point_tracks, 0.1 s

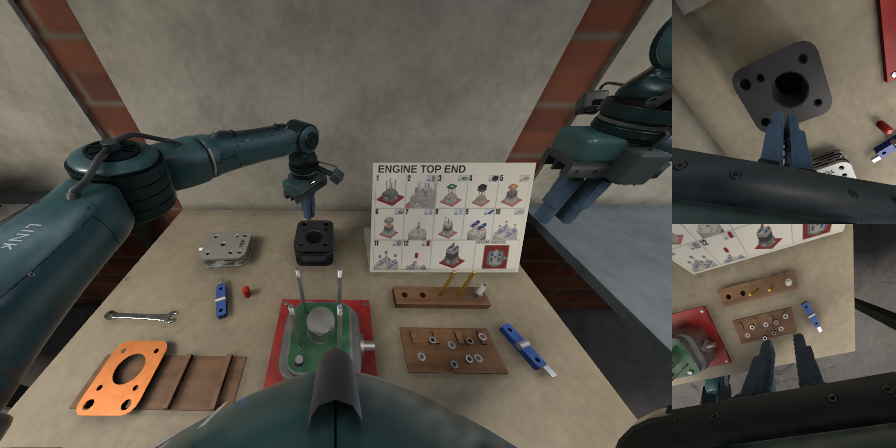R 332 -16 337, 0 75 67, 100 1 -1, 23. L -74 -29 615, 0 75 66, -59 54 -60, 4. Base. Head 0 41. Camera 527, 0 -75 -66
0: (623.8, 131.4, 0.257)
1: (541.1, 212.5, 0.337)
2: (569.7, 212.8, 0.337)
10: (304.0, 173.2, 0.535)
11: (305.3, 214.7, 0.607)
12: (311.0, 210.3, 0.622)
base: (0.000, 0.000, 0.000)
head: (-0.001, 0.719)

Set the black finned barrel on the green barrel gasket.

0: (623.8, 131.3, 0.257)
1: (541.1, 212.4, 0.337)
2: (569.7, 212.7, 0.337)
10: (304.0, 173.3, 0.535)
11: (305.6, 214.5, 0.608)
12: (310.8, 210.6, 0.621)
